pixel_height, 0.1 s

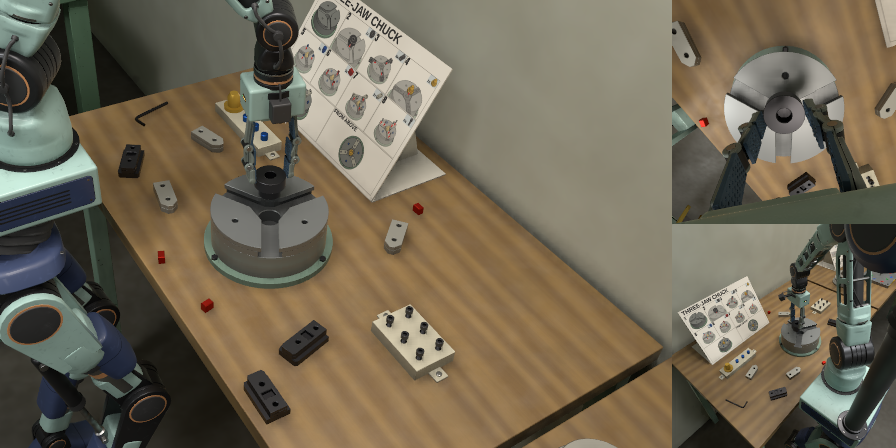R -42 894 1154, 0 100 1, 94 -1 35, 55. Base. Camera 1049, 5 66 75, 100 -8 0

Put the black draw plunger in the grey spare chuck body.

R271182136499500500486 B500500500
